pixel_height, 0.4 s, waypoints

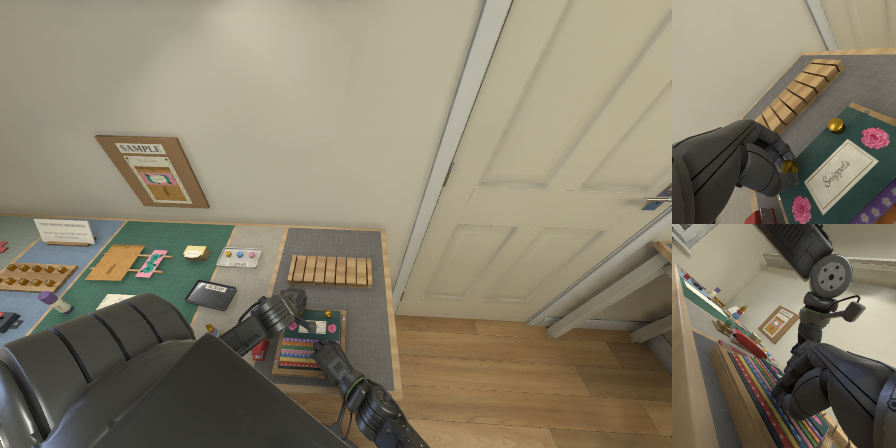R -52 701 215, -43 76 48, -51 -65 57, 0, tips 7 36 101, 17 35 103, 3 43 107, -10 42 102, -23 40 92. L -101 683 323, 0 100 0, -15 0 -99, 10, tips 12 -27 105, 20 -50 105, 5 -50 106, -9 -36 47, -19 -36 42. Base. Head 33 46. Camera 739, 0 72 69, 100 0 0

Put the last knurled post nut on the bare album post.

R314354037500500500500t502499501i500501500m501496498r500500500l500499499 L298310058500500500490t501487496i498506498m500507496r500500500l500500500 B500500500
